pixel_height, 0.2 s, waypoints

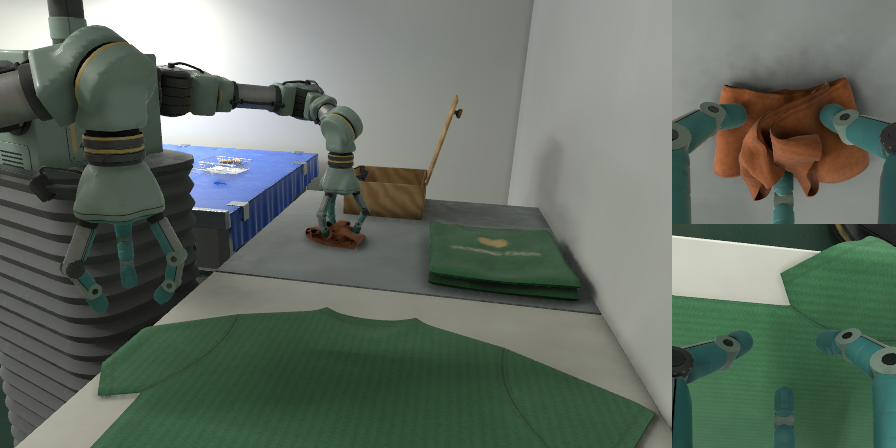R -231 257 543, 0 100 0, 60 0 80, 57, tips 0 -36 147, 32 18 147, -32 19 147. L 16 382 1168, 0 100 0, 98 0 -19, 66, tips 0 41 146, 36 -21 146, -35 -21 147. Base. Camera 408, 1 30 95, 100 -2 0

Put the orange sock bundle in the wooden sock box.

R129288151500500500499t500500500i500500500m500500500 L338227025500500500495t500496500i496503500m504503500 B500500499
